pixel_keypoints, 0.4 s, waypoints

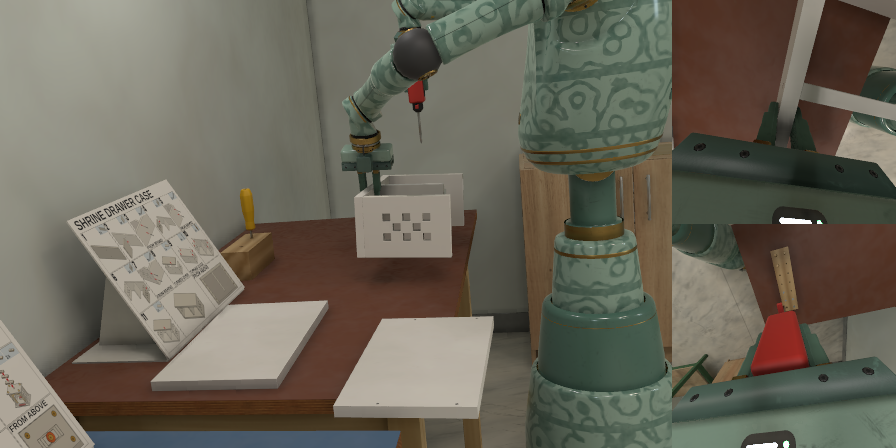R 217 -371 2169, 12 97 21, -97 7 23, 42. L 81 -62 1826, 11 90 42, 97 -1 -23, 17. Base. Camera 1297, -11 -97 -21

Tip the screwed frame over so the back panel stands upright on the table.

R574226500588292500569295499 L528384499539458501530458499 B500500500
